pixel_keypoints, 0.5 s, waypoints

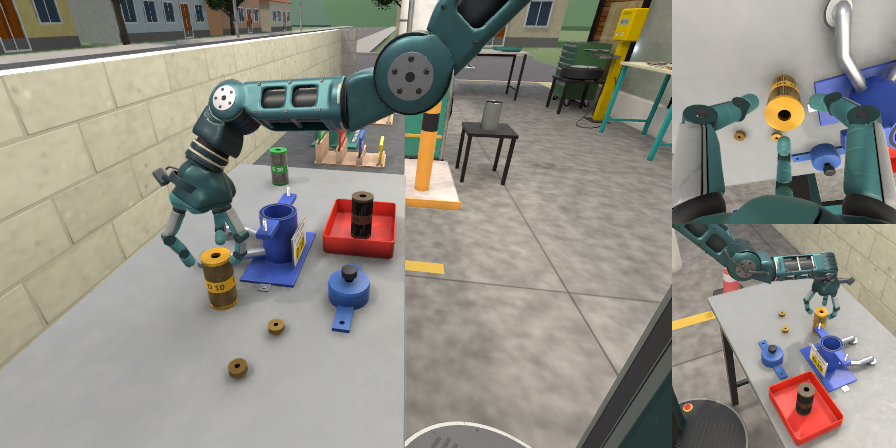R -209 46 622, -1 87 49, 83 -27 49, 68, tips 0 -42 152, 37 21 152, -36 21 152. Base. Camera 461, 1 -87 -49

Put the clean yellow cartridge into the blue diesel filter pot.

R369457514353562511405538514t500501500i499499500m501500500 B500500500
